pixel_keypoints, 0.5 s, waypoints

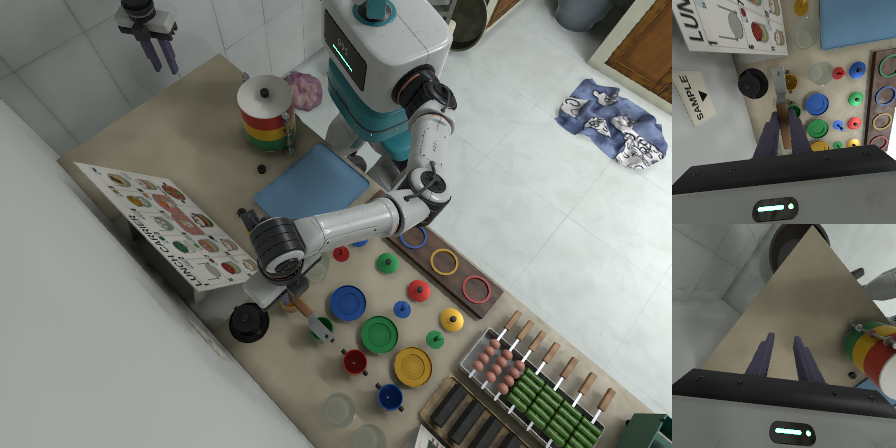R -466 -430 1124, -4 41 91, 98 17 -3, 36. L -91 136 792, -4 42 91, 70 -64 32, 17. Base. Camera 1045, 4 -41 -91

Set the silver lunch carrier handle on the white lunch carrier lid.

R314210500 L433417574442458561435467568 B500500500
